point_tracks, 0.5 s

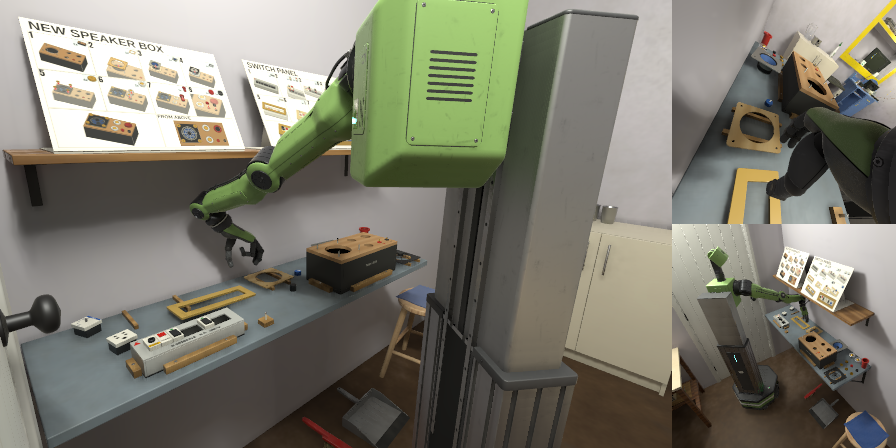R -299 122 1110, -3 97 25, 90 -8 43, 61, tips 15 9 124, 23 85 125, 6 85 125, -10 40 66. Base. Camera 1271, 3 -97 -25
0: (240.7, 224.9, 1.080)
1: (229.2, 262.6, 1.092)
2: (254.8, 259.2, 1.127)
3: (0.015, 0.009, 0.124)
4: (0.023, 0.085, 0.125)
5: (0.006, 0.085, 0.125)
6: (-0.010, 0.040, 0.066)
base: (0.000, 0.000, 0.000)

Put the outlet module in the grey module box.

0: (238.8, 225.3, 1.078)
1: (227.4, 263.1, 1.090)
2: (253.1, 259.7, 1.125)
3: (0.015, 0.008, 0.124)
5: (0.006, 0.085, 0.126)
base: (0.000, 0.000, 0.221)
